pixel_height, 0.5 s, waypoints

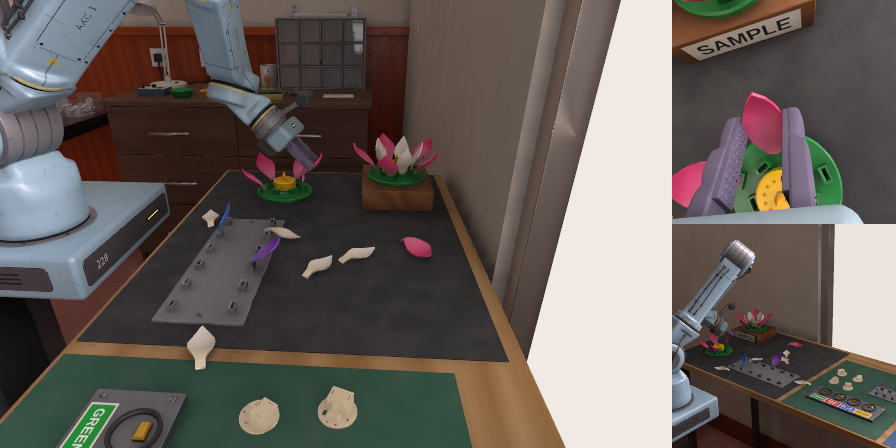R -52 252 780, 70 70 -14, -17 -3 -99, 27. Camera 324, 0 44 90, 100 0 0

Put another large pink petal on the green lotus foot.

R309168059498502501491
